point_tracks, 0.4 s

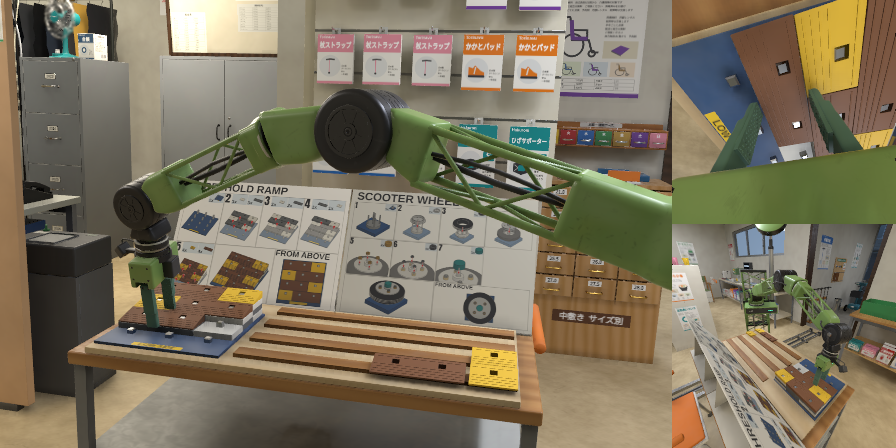R -345 180 1331, 2 92 38, 23 -38 90, 62. Base. Camera 478, 3 -98 -19
0: (153.4, 259.4, 1.285)
1: (151.1, 324.6, 1.294)
2: (170.1, 304.0, 1.367)
base: (0.000, 0.000, 0.000)

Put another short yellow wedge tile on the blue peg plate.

0: (154.8, 247.1, 1.278)
1: (152.5, 312.7, 1.288)
2: (171.6, 292.6, 1.361)
